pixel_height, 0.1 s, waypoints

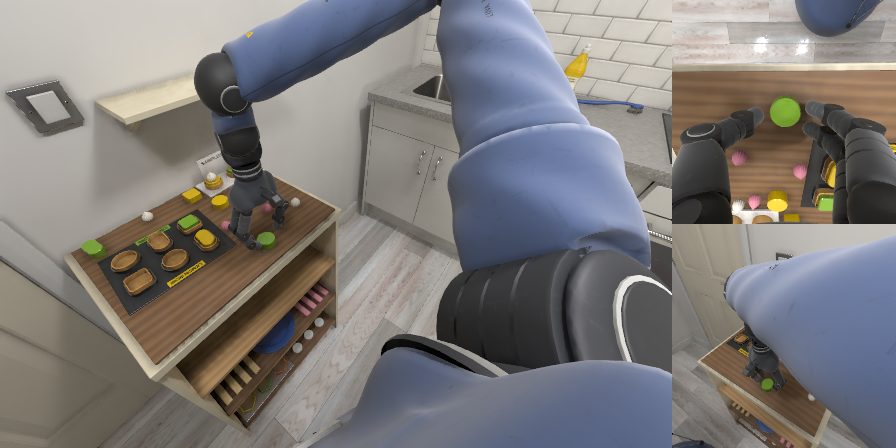R -183 505 472, 0 100 0, -67 1 -75, 54, tips 0 -39 177, 15 38 178, -15 38 178. Base. Camera 563, 0 71 70, 100 0 0

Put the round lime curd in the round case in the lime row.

R265234042500500500487t500508500i500494500m500494500 B500500500
